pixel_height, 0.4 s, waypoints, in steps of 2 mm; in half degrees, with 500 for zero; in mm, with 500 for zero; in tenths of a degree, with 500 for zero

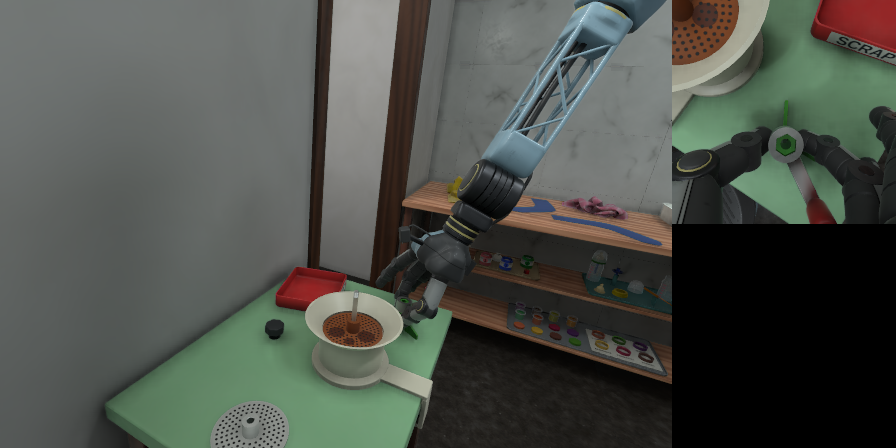R 160 376 591, -43 90 -1, -6 -2 100, 19, tips 0 -22 175, 30 94 176, 0 20 177, -30 95 176. Base. Camera 1216, 2 33 94, 100 -6 0

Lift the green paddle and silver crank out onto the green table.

R403309420500500500494m500499501r500501500 B500500500
